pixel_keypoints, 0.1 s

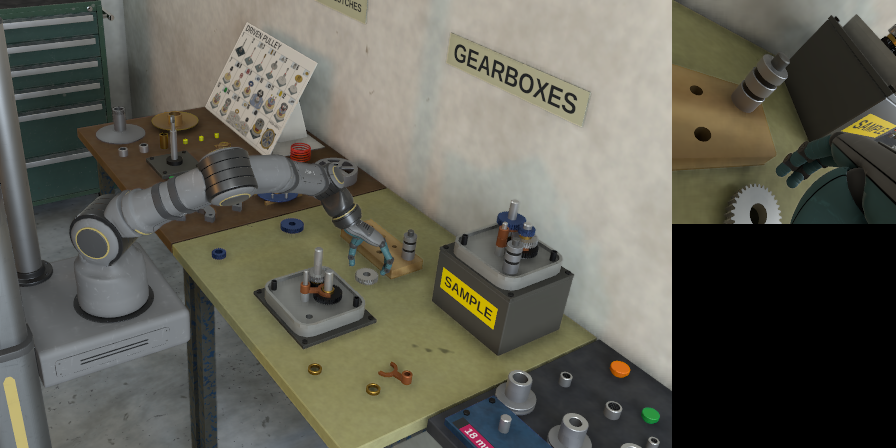R 70 90 1647, -6 86 51, 95 21 -23, 59, tips 13 3 105, 20 75 106, 5 75 105. Base. Camera 947, 6 -86 -51

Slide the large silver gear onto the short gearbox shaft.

R535499504515563504546574505t500500500i500500500m500500500 B500500500
